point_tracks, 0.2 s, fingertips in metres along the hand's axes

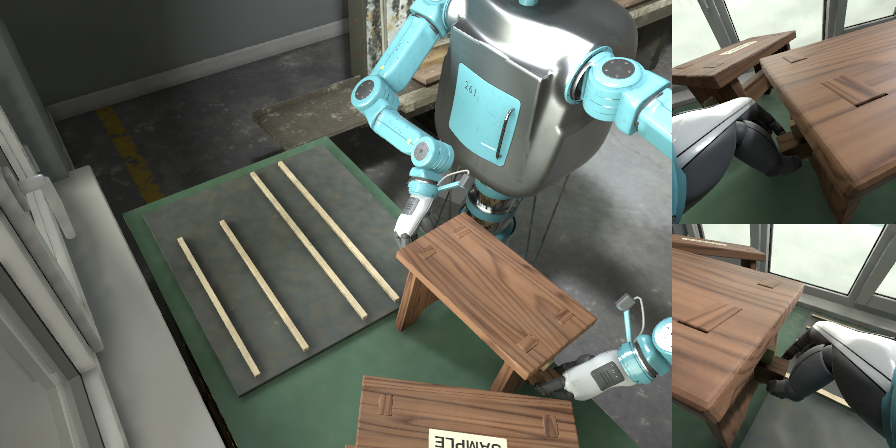R 181 78 1123, 30 89 34, -81 42 -40, 19, tips 14 23 124, 15 70 126, 7 45 63. L 375 273 941, -29 31 91, 81 -42 40, 19, tips 15 -23 124, 15 -70 126, 7 -44 64. Base. Camera 986, 0 -69 -73
0: (406.9, 208.5, 1.082)
1: (428.2, 255.8, 1.130)
2: (414.1, 264.2, 1.115)
3 thumb: (0.014, 0.023, 0.124)
4 index: (0.015, 0.070, 0.126)
5 middle: (0.007, 0.045, 0.063)
10: (598.3, 374.8, 0.832)
11: (555.0, 372.1, 0.949)
12: (540.7, 384.1, 0.933)
13 thumb: (0.015, -0.023, 0.124)
14 index: (0.015, -0.070, 0.126)
15 middle: (0.007, -0.044, 0.064)
base: (0.000, 0.000, 0.000)

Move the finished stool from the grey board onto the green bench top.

0: (407.0, 208.5, 1.081)
1: (430.6, 254.4, 1.133)
2: (411.8, 265.7, 1.112)
3 thumb: (0.015, 0.013, 0.124)
4 index: (0.016, 0.079, 0.126)
5 middle: (0.007, 0.043, 0.072)
10: (598.5, 374.8, 0.832)
11: (557.9, 369.9, 0.952)
12: (538.2, 386.4, 0.930)
13 thumb: (0.016, -0.013, 0.124)
14 index: (0.015, -0.080, 0.126)
15 middle: (0.006, -0.045, 0.071)
